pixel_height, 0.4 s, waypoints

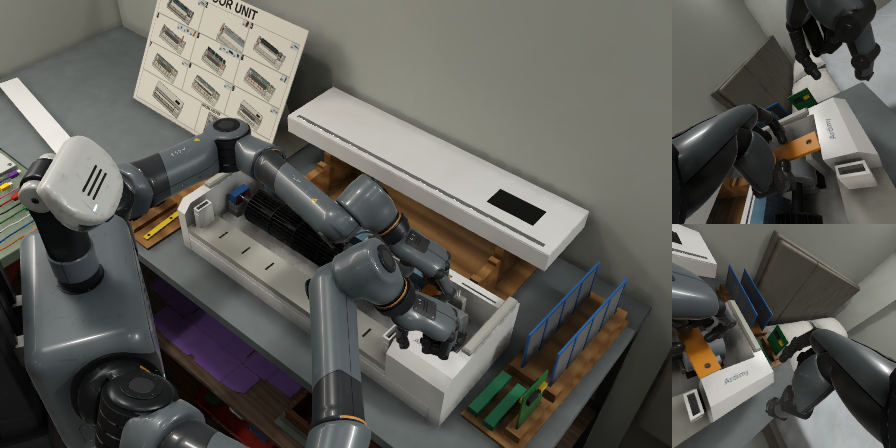R 151 956 708, 0 100 4, 99 0 -17, 38, tips 16 9 123, 27 83 125, 6 44 74, -13 40 66. L 166 997 846, 14 99 -7, -91 16 37, 11, tips 16 -27 108, 26 -64 109, 6 -44 65, -13 -42 58. Base. Camera 1165, 0 69 72, 100 0 0

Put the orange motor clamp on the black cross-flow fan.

R427344210500500500501t500499500i500501500m500500499r500500500 L445298156493515496496t500499499i500505497m500500500r500500500 B500500500
